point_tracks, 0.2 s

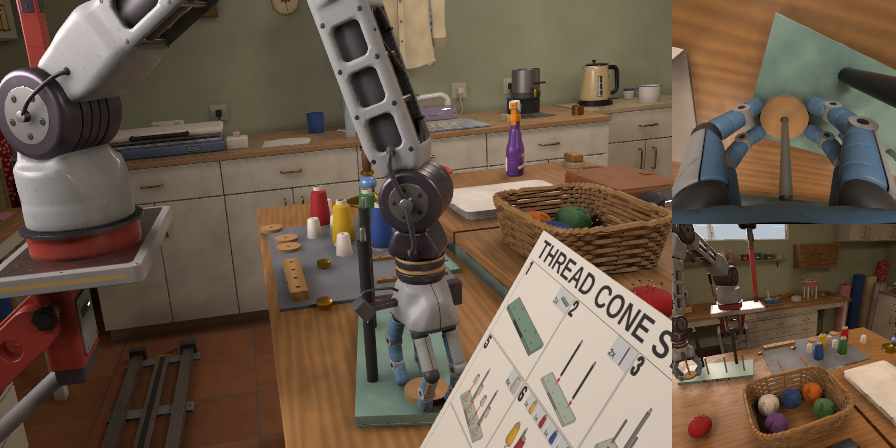R 116 207 803, 8 96 27, -33 -23 92, 48, tips 18 -31 147, 18 33 146, -18 33 147, -18 -32 146. Base. Camera 458, -8 -96 -27
0: (420.9, 297.2, 0.771)
1: (437.8, 396.3, 0.772)
2: (413.5, 371.7, 0.835)
3: (0.018, -0.031, 0.147)
4: (0.018, 0.033, 0.146)
5: (-0.018, 0.033, 0.147)
6: (-0.018, -0.032, 0.146)
base: (0.000, 0.000, 0.000)

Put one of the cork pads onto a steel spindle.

0: (420.3, 285.1, 0.767)
1: (440.2, 387.6, 0.761)
2: (410.6, 358.6, 0.837)
3: (0.018, -0.039, 0.147)
4: (0.018, 0.040, 0.146)
5: (-0.018, 0.041, 0.147)
6: (-0.018, -0.038, 0.146)
